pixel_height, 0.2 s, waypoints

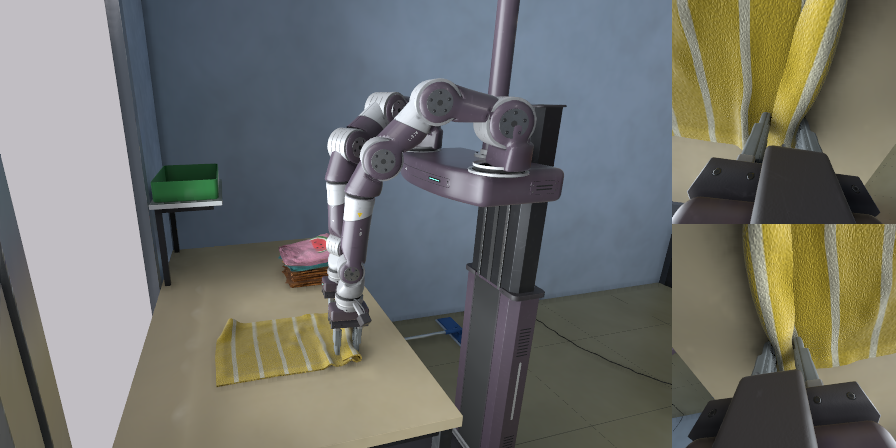R 7 622 1066, -3 100 -2, -98 -3 -20, 28. L 27 622 912, -4 100 0, 98 4 21, 39. Base. Camera 639, 0 30 95, 100 0 0

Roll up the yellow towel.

R337316018501500499500 L348346018500500499489 B500501500
